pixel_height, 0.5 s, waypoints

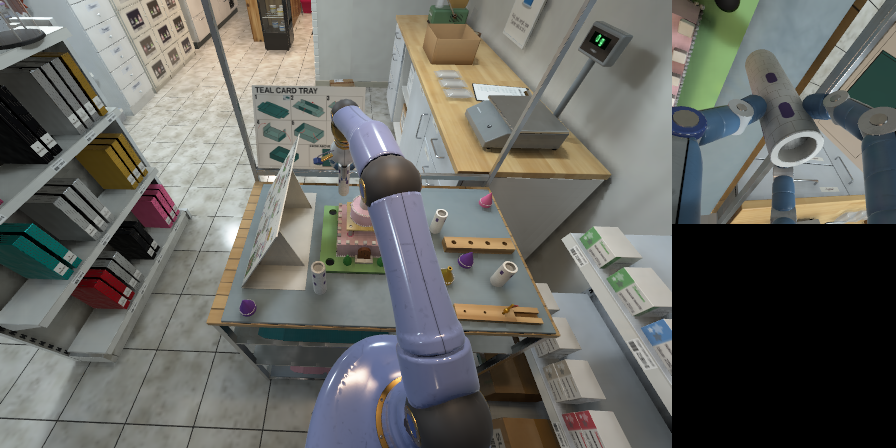R 27 578 719, 1 95 32, 3 -32 95, 33, tips 0 -23 146, 21 12 146, -22 12 146. Base. Camera 758, 0 77 64, 100 0 0

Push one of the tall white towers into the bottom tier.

R332186154499499500486t500512495i483491492m516493493 B500500500
